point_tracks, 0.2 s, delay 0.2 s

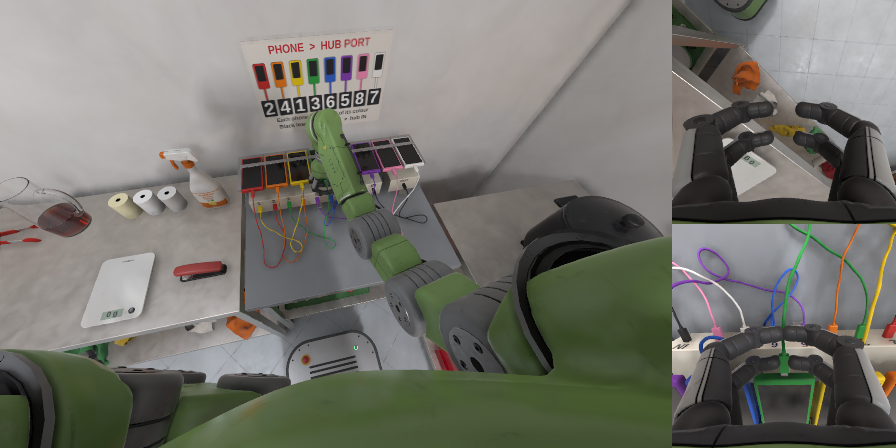R -31 -120 796, 0 53 85, -98 17 -11, 0, tips 18 -6 131, 18 5 130, -18 12 129, -18 -12 130. L -572 370 516, 0 53 85, -55 71 -44, 21, tips 18 18 131, 18 -18 130, -18 -19 130, -18 19 131. Base. Camera 737, 0 -53 -85
0: (325.0, 164.0, 0.694)
1: (329.0, 188.9, 0.797)
2: (323.5, 189.8, 0.795)
3: (0.018, -0.006, 0.131)
4: (0.018, 0.005, 0.130)
5: (-0.018, 0.012, 0.129)
6: (-0.018, -0.012, 0.130)
10: (25.3, 389.3, 0.414)
11: (77.0, 393.1, 0.507)
12: (95.4, 374.9, 0.525)
13: (0.018, 0.018, 0.131)
14: (0.018, -0.018, 0.130)
15: (-0.018, -0.019, 0.130)
16: (-0.018, 0.019, 0.131)
base: (0.000, 0.000, 0.000)

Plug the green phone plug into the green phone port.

0: (325.0, 162.7, 0.696)
1: (329.0, 187.6, 0.800)
2: (323.5, 188.5, 0.797)
3: (0.018, 0.017, 0.109)
4: (0.018, -0.028, 0.097)
5: (-0.018, -0.022, 0.100)
6: (-0.018, 0.022, 0.100)
10: (25.2, 389.5, 0.413)
11: (77.1, 393.2, 0.506)
12: (95.3, 375.1, 0.524)
13: (0.018, 0.018, 0.130)
